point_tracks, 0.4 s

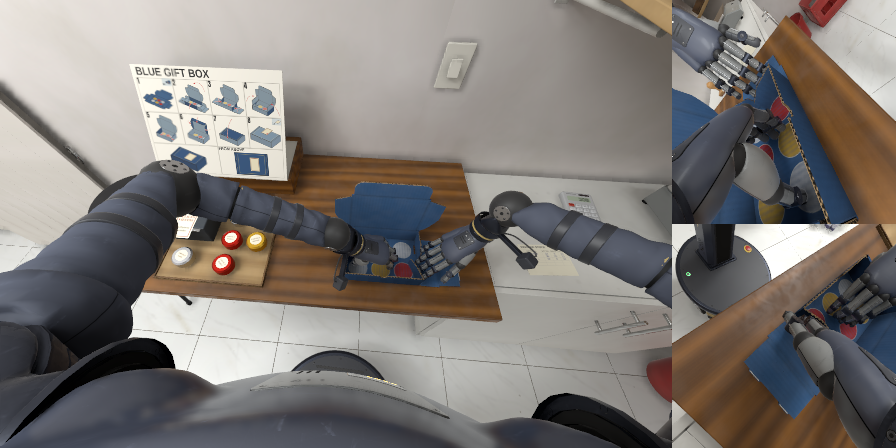R 331 106 684, 37 44 82, -91 36 21, 29, tips 56 104 74, 26 144 97, 5 152 104, -18 144 98, -40 122 85. L 103 115 723, 2 39 92, -100 -4 4, 79, tips 13 1 124, 20 -95 125, 4 -91 125, -12 -94 122, -28 -95 107. Base. Head 7 57. Camera 1546, 0 -54 -84
0: (459.1, 245.9, 0.586)
1: (466.9, 259.2, 0.679)
2: (448.5, 265.2, 0.689)
3: (0.056, 0.104, 0.074)
4: (0.026, 0.144, 0.097)
5: (0.005, 0.152, 0.104)
6: (-0.018, 0.144, 0.098)
7: (-0.040, 0.122, 0.085)
10: (376.5, 251.5, 0.612)
11: (353.7, 262.7, 0.725)
12: (388.5, 264.2, 0.721)
13: (0.013, 0.001, 0.124)
14: (0.020, -0.095, 0.125)
15: (0.004, -0.091, 0.125)
16: (-0.012, -0.094, 0.122)
17: (-0.028, -0.095, 0.107)
base: (0.000, 0.000, 0.000)
head: (0.115, 0.997)

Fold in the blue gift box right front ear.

0: (445.4, 244.5, 0.590)
1: (452.0, 252.8, 0.691)
2: (435.9, 262.2, 0.696)
4: (0.027, 0.143, 0.096)
5: (0.004, 0.153, 0.102)
10: (375.0, 252.8, 0.623)
11: (355.0, 263.8, 0.735)
12: (384.0, 265.1, 0.732)
13: (0.015, -0.009, 0.125)
14: (0.021, -0.089, 0.126)
head: (0.113, 0.995)
